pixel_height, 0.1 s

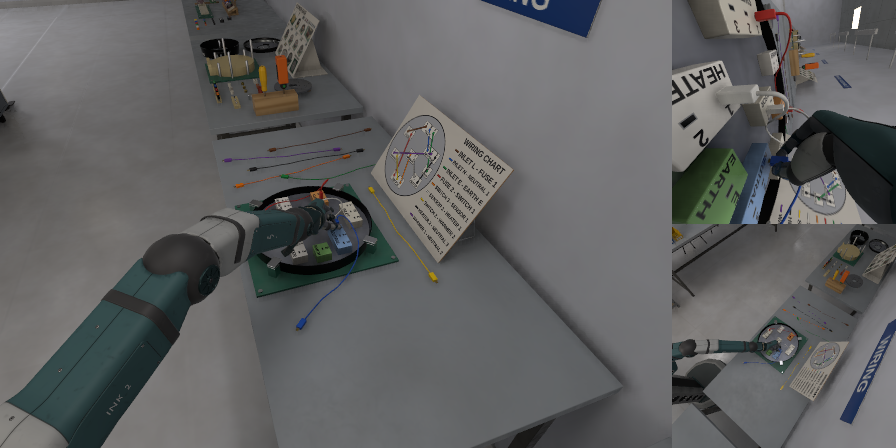R -2 700 829, 60 74 30, -25 -19 95, 0, tips 11 38 124, 16 58 125, 6 45 63. Base. Camera 766, 0 65 76, 100 0 0

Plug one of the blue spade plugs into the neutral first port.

R334225058499500501500t507520492i504479491m500500500 B500500500
